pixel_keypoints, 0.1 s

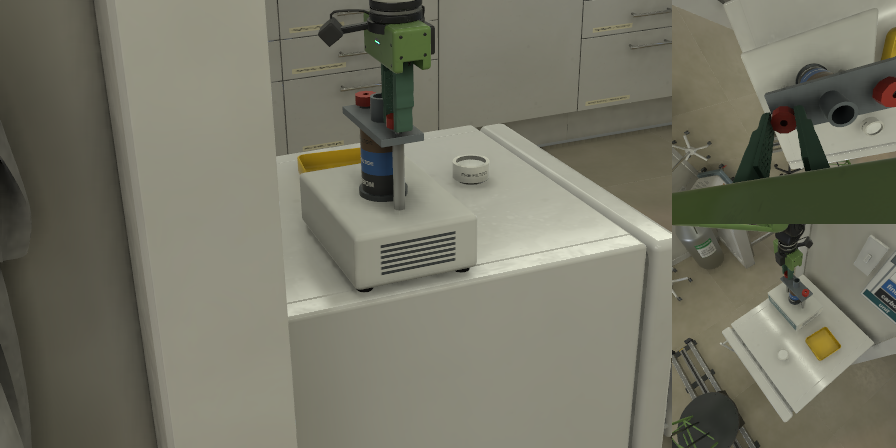R 78 -122 1293, 4 91 41, -30 -38 87, 27. Base. Camera 627, -4 -91 -42

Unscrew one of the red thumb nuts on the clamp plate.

R559216500569367495552344505 B500500500
